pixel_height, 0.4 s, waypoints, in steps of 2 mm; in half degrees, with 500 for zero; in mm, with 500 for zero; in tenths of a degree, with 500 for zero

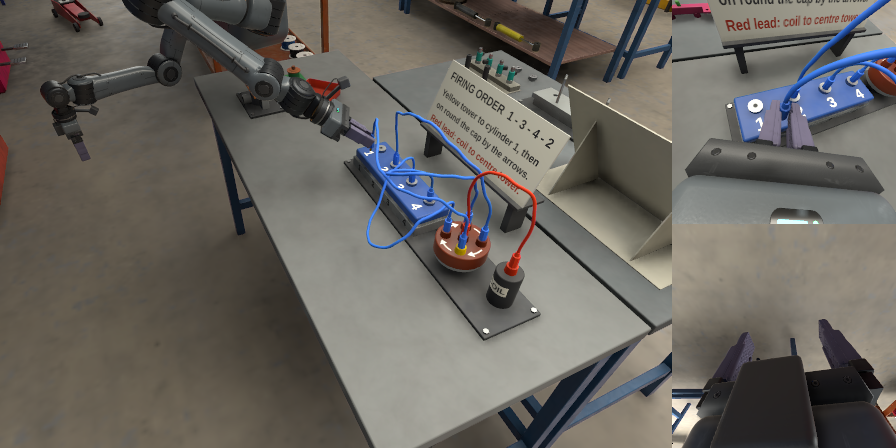R -886 880 1307, 0 100 0, -58 0 82, 94. L 79 622 971, 84 55 -2, -5 3 -100, 14. Base. Camera 1553, 0 69 73, 100 0 0

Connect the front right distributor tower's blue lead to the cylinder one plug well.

R080149336 L372136464497496493486 B500500500
